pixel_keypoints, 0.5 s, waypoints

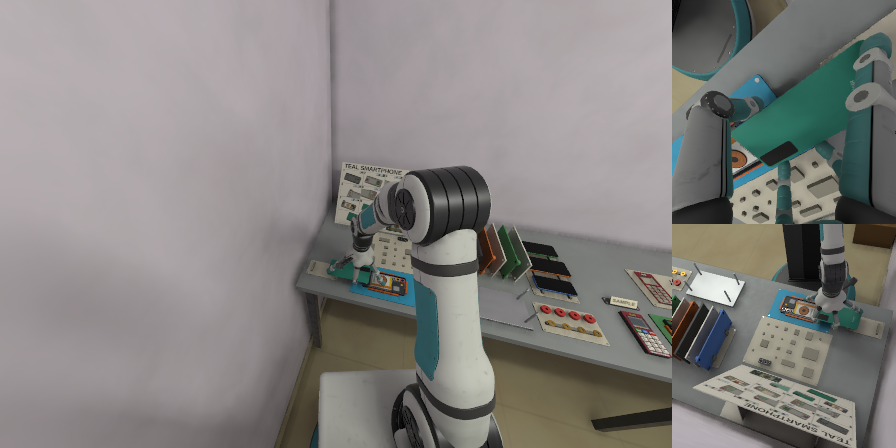R 86 186 888, -1 72 69, 26 -67 70, 85, tips 0 -50 146, 109 -36 133, 29 41 147, -29 41 147, -104 -34 137. Base. Camera 780, 0 -73 -69

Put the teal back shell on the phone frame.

R557550471550594477553564470t500502500i500500500m500499500r500499500l495498496 B500500500
